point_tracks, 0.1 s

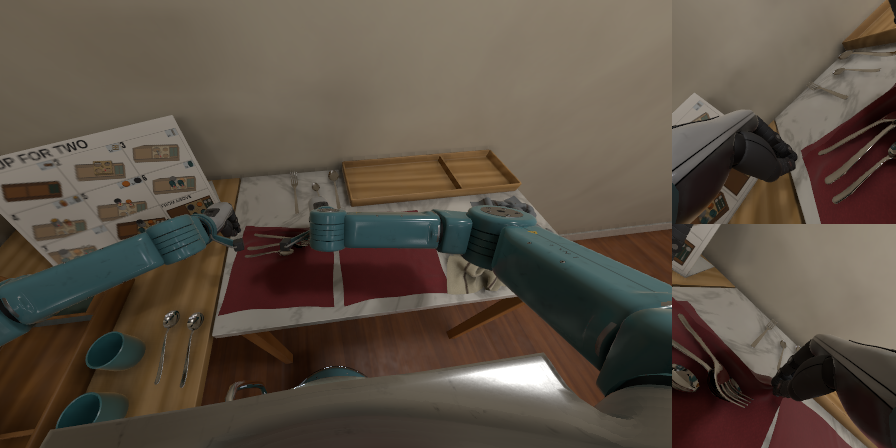R -47 2 618, -2 43 90, -13 -89 43, 0, tips 12 42 125, 21 49 125, 5 52 126. L -272 18 602, -2 44 90, 13 89 -44, 0, tips 14 -42 123, 22 -50 125, 4 -49 125. Base. Camera 1402, 0 -61 -79
0: (315.7, 200.9, 0.510)
1: (318.3, 226.9, 0.614)
2: (317.6, 220.4, 0.623)
3: (0.012, 0.042, 0.125)
4: (0.021, 0.049, 0.125)
5: (0.005, 0.052, 0.126)
10: (213.1, 206.8, 0.494)
11: (233.5, 232.9, 0.598)
12: (234.0, 226.2, 0.606)
13: (0.014, -0.042, 0.123)
14: (0.022, -0.050, 0.125)
15: (0.004, -0.049, 0.125)
base: (0.000, 0.000, 0.000)

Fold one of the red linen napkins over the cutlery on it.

3: (0.018, 0.070, 0.112)
4: (0.019, 0.032, 0.117)
5: (0.005, 0.042, 0.121)
10: (215.3, 205.3, 0.503)
11: (234.9, 233.3, 0.603)
12: (235.7, 225.5, 0.614)
13: (0.014, -0.037, 0.123)
14: (0.022, -0.057, 0.126)
15: (0.004, -0.054, 0.126)
